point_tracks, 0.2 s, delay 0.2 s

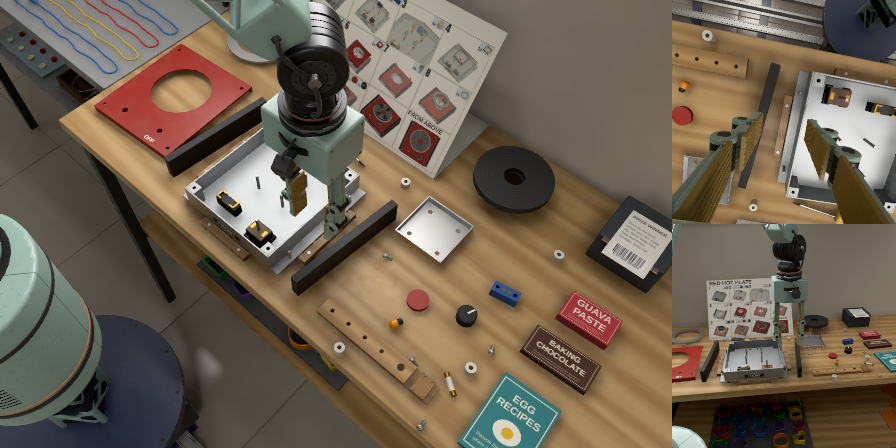R -34 -18 994, -1 54 84, -77 -54 34, 62. Base. Camera 947, 0 -55 -84
0: (313.0, 166.8, 0.893)
1: (333.4, 225.7, 0.980)
2: (295.5, 199.2, 1.008)
base: (0.000, 0.000, 0.000)

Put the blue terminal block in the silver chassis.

0: (395.4, 186.0, 0.875)
1: (410.9, 243.3, 0.963)
2: (368.6, 217.9, 0.989)
